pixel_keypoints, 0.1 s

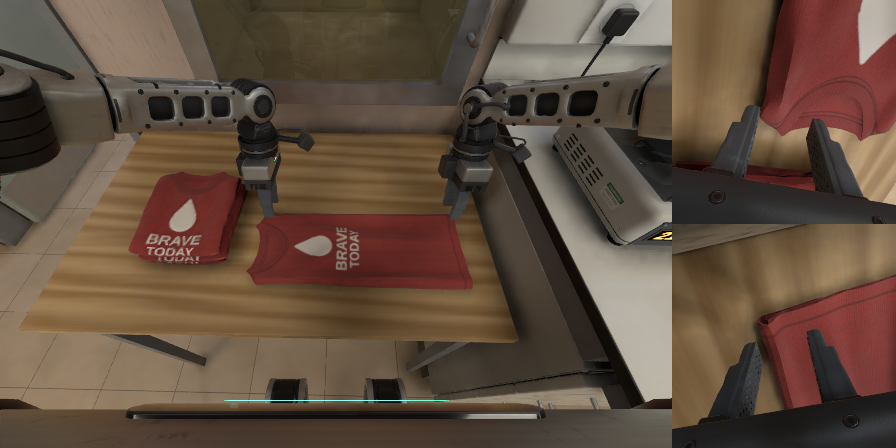R 246 -36 591, 0 77 64, -1 64 -77, 38. L -138 -42 589, 0 75 66, 0 66 -75, 40. Base. Head 0 56. Camera 1261, 0 -56 -83

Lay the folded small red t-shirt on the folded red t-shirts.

R634390470611455485620483478 L423387457432482469436451475 E499499
